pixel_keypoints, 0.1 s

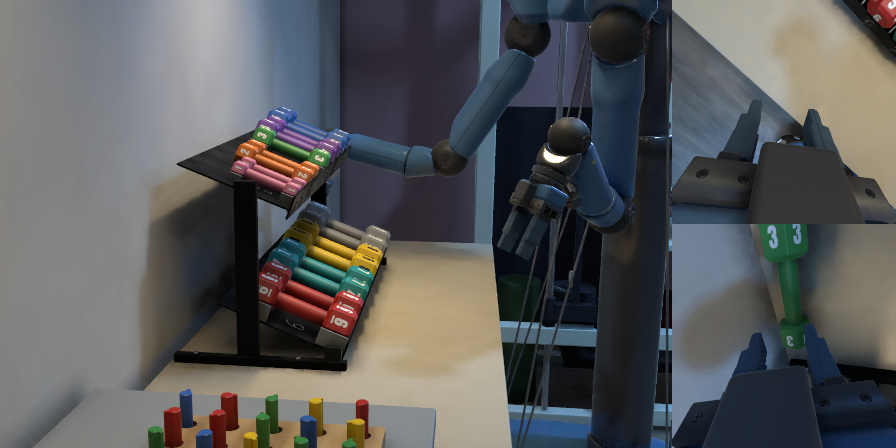R -102 -30 2482, -42 86 28, 88 46 -9, 45. L 327 43 1633, -44 90 -1, -40 -19 89, 49. Base. Camera 587, 0 -98 -21

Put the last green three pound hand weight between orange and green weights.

R482430503454477504474493503 B500500500
